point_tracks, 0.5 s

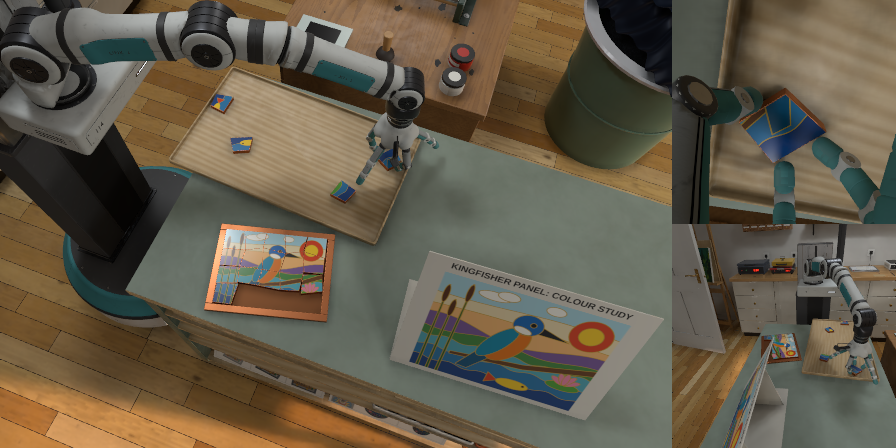R 137 -175 1296, -5 43 90, -49 -80 35, 54, tips 0 -39 147, 112 -36 129, 19 26 147, -20 28 147, -112 -36 129. Base. Camera 1113, 4 -43 -90
0: (396.6, 125.5, 1.187)
1: (396.9, 165.0, 1.283)
2: (381.4, 143.0, 1.309)
3: (0.000, -0.039, 0.147)
4: (0.112, -0.036, 0.129)
5: (0.019, 0.026, 0.147)
6: (-0.020, 0.028, 0.147)
7: (-0.112, -0.036, 0.129)
base: (0.000, 0.000, 0.000)

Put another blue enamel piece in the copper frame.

0: (396.2, 125.7, 1.186)
1: (396.6, 165.3, 1.281)
2: (381.0, 143.2, 1.308)
4: (0.112, -0.036, 0.130)
